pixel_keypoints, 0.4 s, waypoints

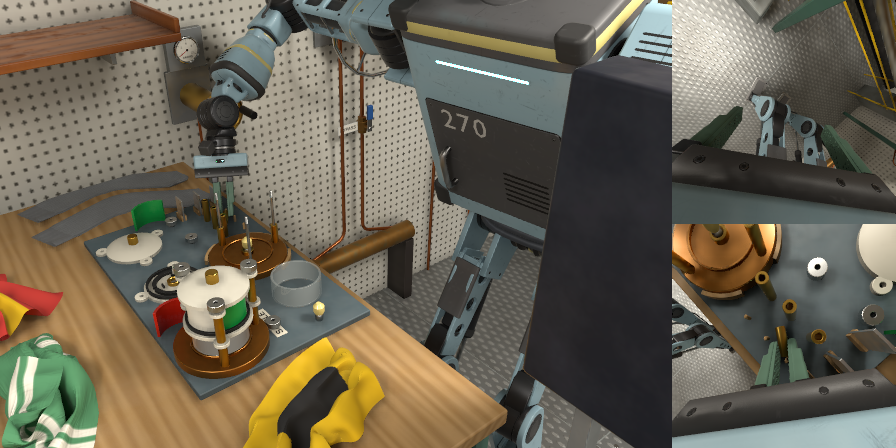R -238 -28 1357, 6 99 8, -100 7 -7, 12. L 389 254 1082, -24 75 62, -88 -43 18, 110. Base. Camera 1487, -3 -86 -51

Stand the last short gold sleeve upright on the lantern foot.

R379354453387440465376440469 L758651500 B500500500
